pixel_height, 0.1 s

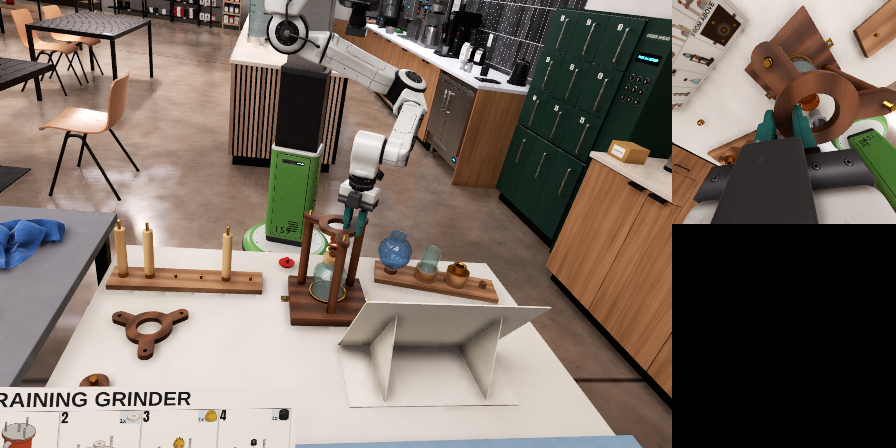R 128 559 1047, 0 100 0, -92 0 39, 26. Base. Camera 818, 7 47 88, 99 -15 0

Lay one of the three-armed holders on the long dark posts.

R352228258500500500516 B500500500
